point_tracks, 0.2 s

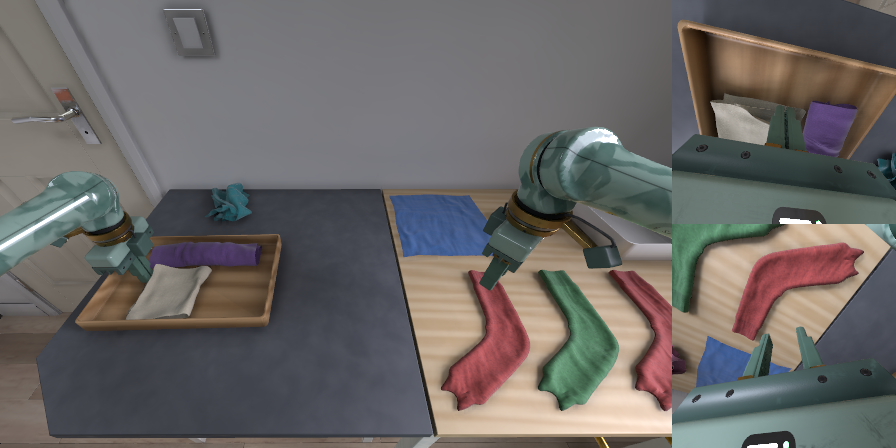R 266 84 454, 0 73 68, -76 44 -48, 35. L -405 109 578, 0 74 67, 1 -67 74, 2. Base. Head 0 42. Camera 500, 0 -74 -67
0: (528.8, 220.4, 0.372)
1: (501.5, 264.9, 0.467)
2: (485.9, 282.2, 0.441)
10: (114.3, 234.0, 0.497)
11: (147.7, 270.1, 0.586)
12: (142.3, 278.4, 0.570)
base: (0.000, 0.000, 0.000)
head: (-0.002, 0.733)

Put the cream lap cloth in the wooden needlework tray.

0: (529.0, 220.4, 0.372)
1: (501.6, 264.9, 0.467)
2: (486.0, 282.3, 0.441)
10: (115.4, 231.8, 0.501)
11: (148.7, 267.6, 0.590)
12: (142.9, 276.5, 0.573)
